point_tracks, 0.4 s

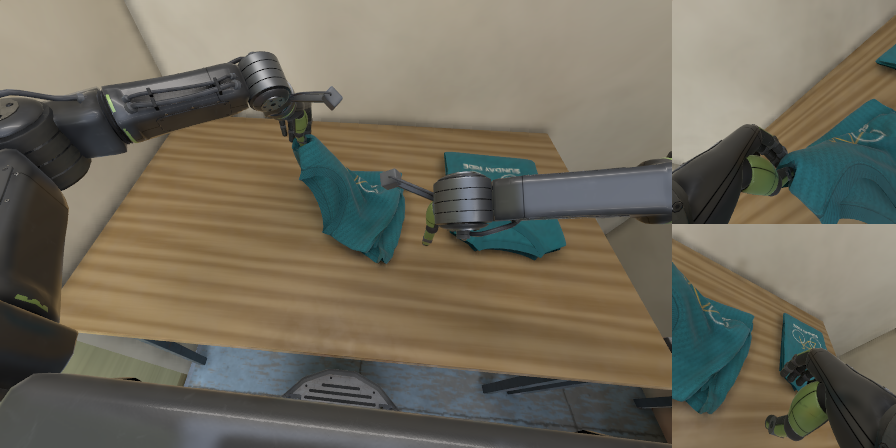R 197 6 563, 0 58 82, 50 -71 50, 58, tips 15 11 125, 21 83 126, 4 83 125, -13 84 121, -28 86 109. L -76 -189 633, 0 55 84, -17 82 -54, 1, tips 17 -43 123, 20 -62 125, 4 -56 127, -12 -52 121, -28 -54 109. Base. Head 6 54. Camera 625, 0 -58 -82
0: (452.2, 185.1, 0.465)
1: (425.5, 239.9, 0.544)
2: (437.8, 212.6, 0.583)
3: (0.015, 0.011, 0.125)
4: (0.021, 0.083, 0.126)
5: (0.004, 0.083, 0.125)
6: (-0.013, 0.084, 0.121)
7: (-0.028, 0.086, 0.109)
10: (295.6, 90.7, 0.532)
11: (300.7, 143.5, 0.627)
12: (302.8, 137.4, 0.639)
13: (0.017, -0.043, 0.123)
14: (0.020, -0.062, 0.125)
15: (0.004, -0.056, 0.127)
16: (-0.012, -0.052, 0.121)
17: (-0.028, -0.054, 0.109)
base: (0.000, 0.000, 0.000)
head: (0.098, 0.950)

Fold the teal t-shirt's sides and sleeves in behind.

0: (452.5, 184.7, 0.464)
1: (425.6, 239.7, 0.543)
2: (438.0, 212.3, 0.582)
3: (0.015, 0.010, 0.125)
5: (0.004, 0.083, 0.126)
7: (-0.028, 0.085, 0.109)
10: (295.5, 88.9, 0.532)
11: (300.7, 141.8, 0.627)
12: (302.7, 136.0, 0.638)
13: (0.021, -0.081, 0.100)
14: (0.020, -0.042, 0.116)
15: (0.005, -0.039, 0.119)
